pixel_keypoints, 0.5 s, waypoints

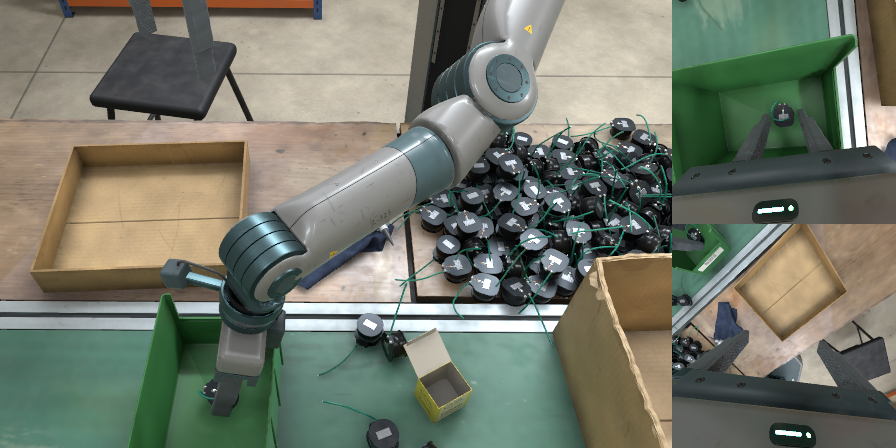R -221 -245 810, -1 63 78, -70 -55 44, 128. L -144 208 762, -28 68 68, -1 -71 71, 52. Camera 763, 1 -63 -77

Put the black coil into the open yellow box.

R319122500372268500309201500 L405667508393708505387778509
